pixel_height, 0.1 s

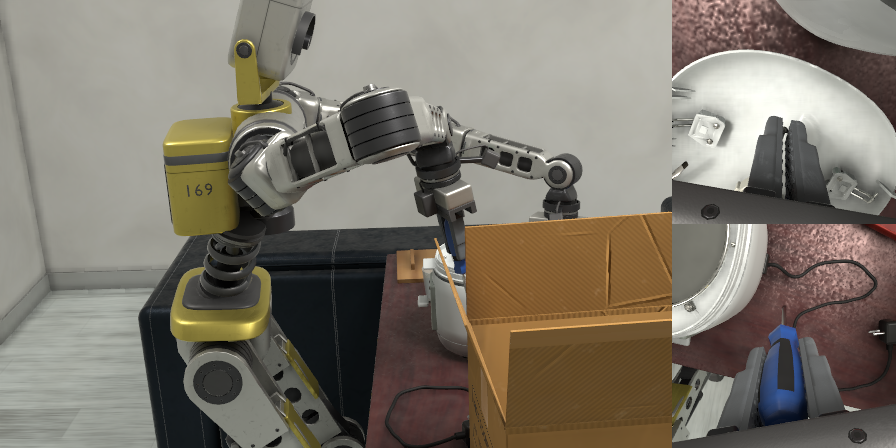R 157 567 1459, 19 98 7, 37 0 -93, 24. L 380 747 1733, -5 100 -8, -85 0 52, 5. Base. Camera 817, -2 33 94, 100 7 0

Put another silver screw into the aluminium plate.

R456247250500500500476 L551255107500499500501
